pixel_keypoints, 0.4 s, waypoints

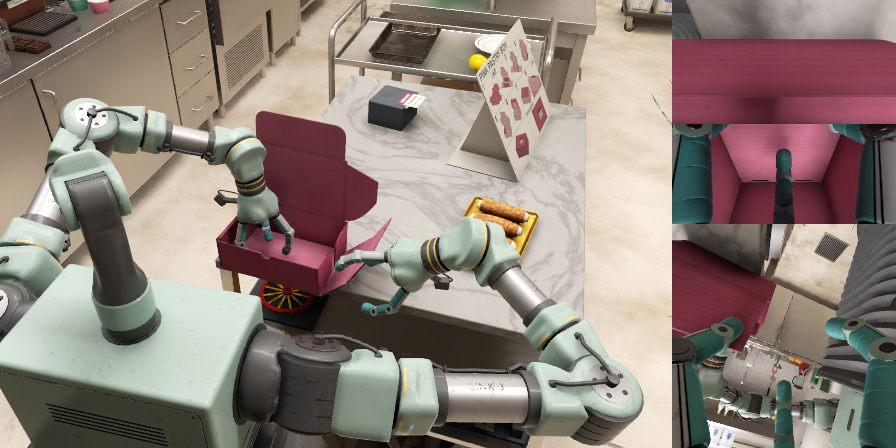R 46 98 1079, -74 28 61, -43 51 -75, 89, tips 0 -53 147, 46 26 146, -46 26 147. L -146 49 1295, 16 81 57, -13 -55 82, 63, tips 0 40 147, 34 -19 146, -35 -20 146. Base. Camera 867, 0 -78 -62

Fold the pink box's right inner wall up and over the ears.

R569557509520533498510616520t500500500i500500500m500500500 L419471505431520510433559500t500501500i520491502m500500500 B500500500
